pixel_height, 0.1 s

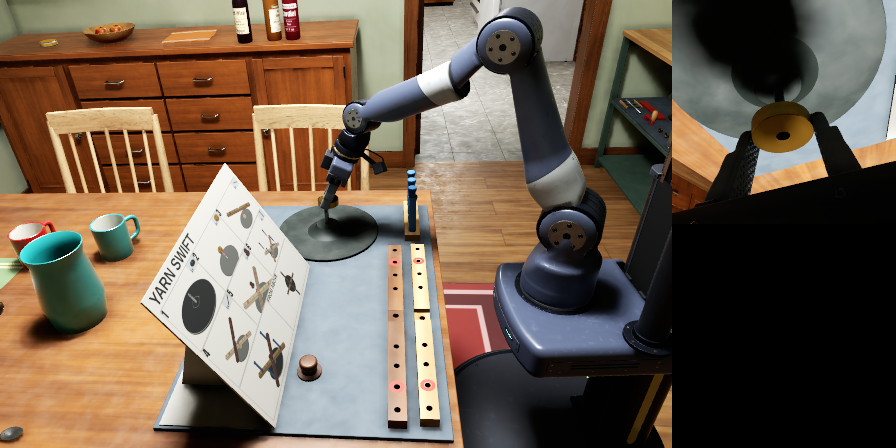R -57 614 1076, -41 91 5, -13 0 -99, 49. Base. Camera 721, -3 54 84, 100 6 0

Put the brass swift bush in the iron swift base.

R325199102500500500490 B500500500
